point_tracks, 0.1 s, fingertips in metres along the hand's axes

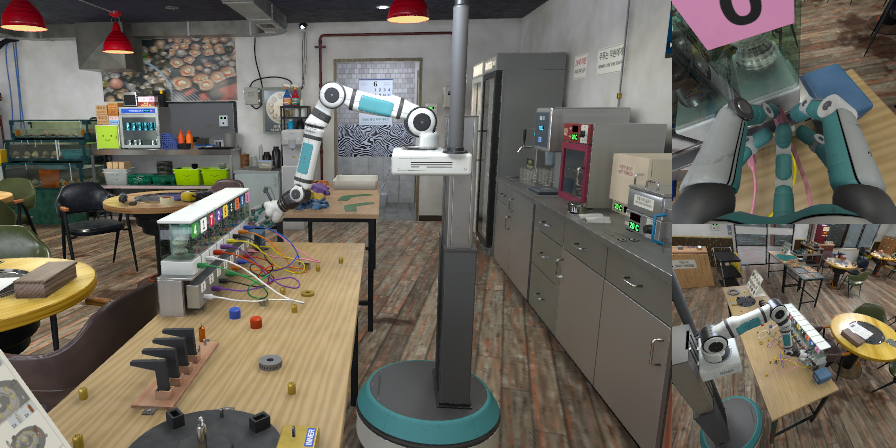R -339 -3 2201, -78 47 42, 63 65 43, 19, tips 0 -24 147, 24 -7 143, 14 19 144, 3 -4 133, -23 -5 141. Base. Camera 1418, -1 -98 -21
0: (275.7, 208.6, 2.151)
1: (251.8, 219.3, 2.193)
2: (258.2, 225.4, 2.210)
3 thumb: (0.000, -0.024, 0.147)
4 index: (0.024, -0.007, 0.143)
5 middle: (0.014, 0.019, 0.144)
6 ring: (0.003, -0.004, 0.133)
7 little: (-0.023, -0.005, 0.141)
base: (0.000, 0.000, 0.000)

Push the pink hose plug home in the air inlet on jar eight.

0: (275.7, 209.4, 2.153)
1: (252.1, 220.4, 2.196)
2: (257.9, 225.8, 2.211)
4 index: (0.014, -0.005, 0.142)
5 middle: (0.007, 0.010, 0.142)
6 ring: (0.007, -0.008, 0.132)
7 little: (-0.014, -0.005, 0.142)
